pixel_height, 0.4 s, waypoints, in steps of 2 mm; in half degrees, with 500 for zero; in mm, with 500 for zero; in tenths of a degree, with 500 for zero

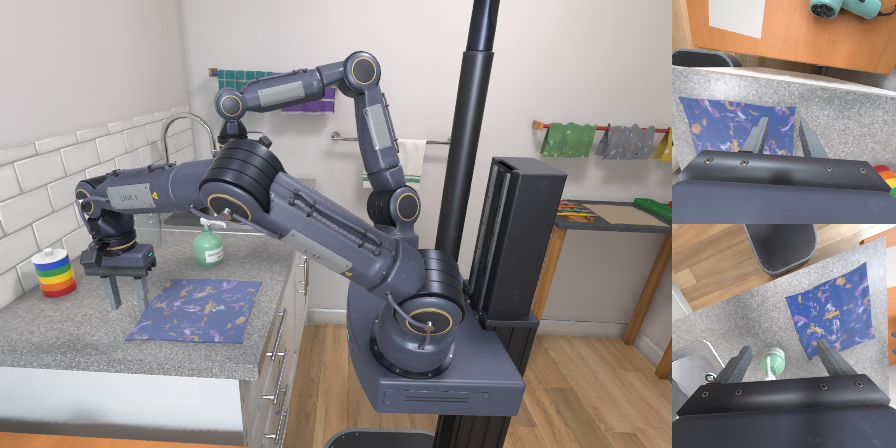R -235 312 887, 0 100 0, -29 0 -96, 93. L -393 445 626, 0 100 0, -100 0 0, 44. Base. Camera 1451, 1 39 92, 100 -3 0

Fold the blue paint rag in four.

R223204561500534500489 L130305498 B500500500
